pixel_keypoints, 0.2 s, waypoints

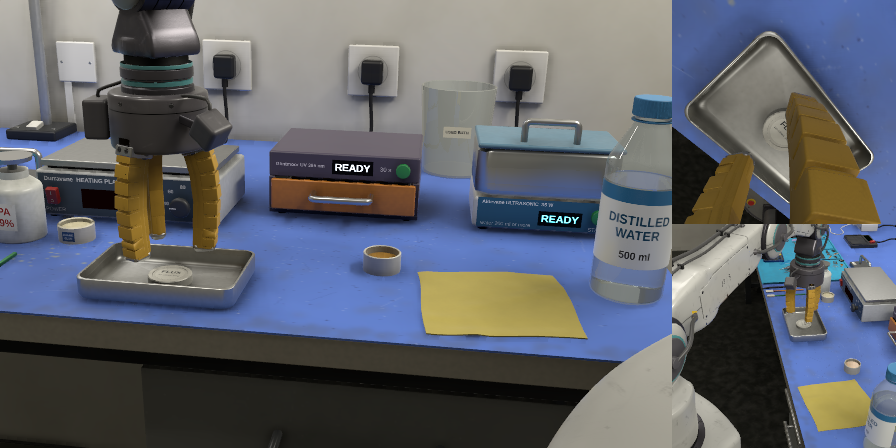R -162 18 723, -2 95 33, 54 -26 80, 50. Camera 300, 2 -95 -33

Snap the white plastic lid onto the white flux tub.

R324343501306542503354513498
